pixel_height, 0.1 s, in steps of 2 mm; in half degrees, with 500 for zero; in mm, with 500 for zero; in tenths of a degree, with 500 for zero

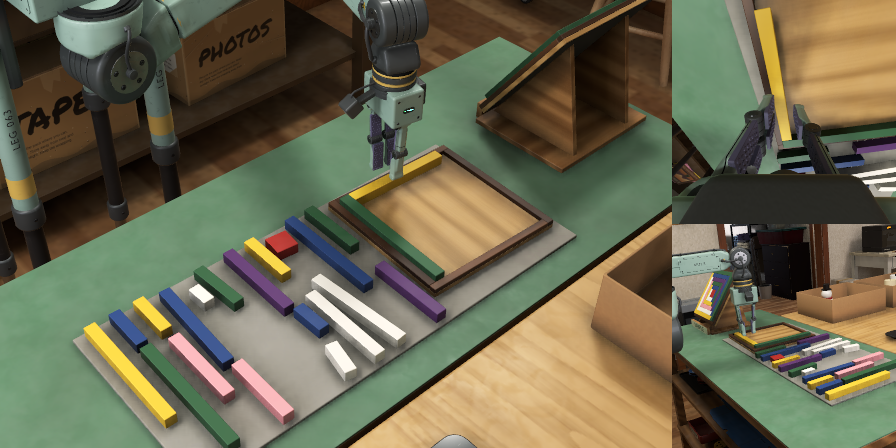R 84 901 1178, 0 100 0, 49 0 -87, 24. Base. Camera 1769, 0 66 75, 100 0 0

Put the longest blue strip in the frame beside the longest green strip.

R382168435500520500499 B500500500
